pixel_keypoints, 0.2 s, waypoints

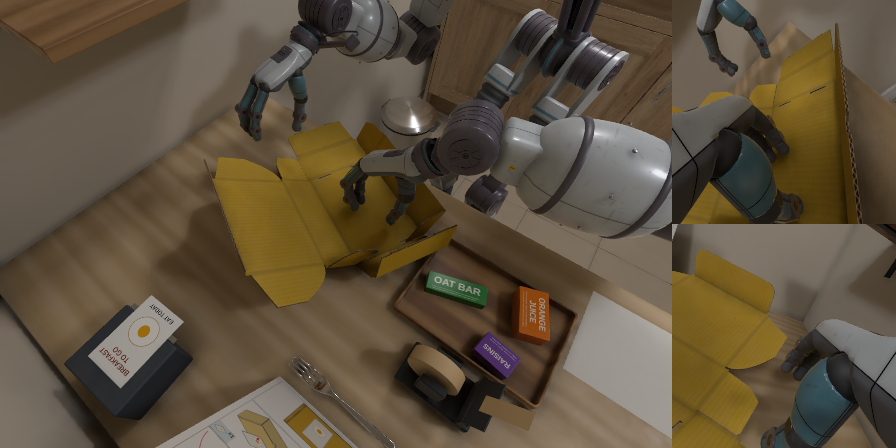R -129 -211 753, -12 77 63, -80 30 -52, 80, tips 21 8 153, 30 109 155, 6 108 155. L 80 -34 699, -13 70 70, 82 47 -31, 56, tips 21 -20 153, 30 -96 155, 6 -97 155. Base. Camera 1381, 0 -55 -84

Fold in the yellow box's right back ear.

R441269499460350499419360499t500500500i500500500m500500500 L552407518554492516522466516t500500500i500500500 B500500500
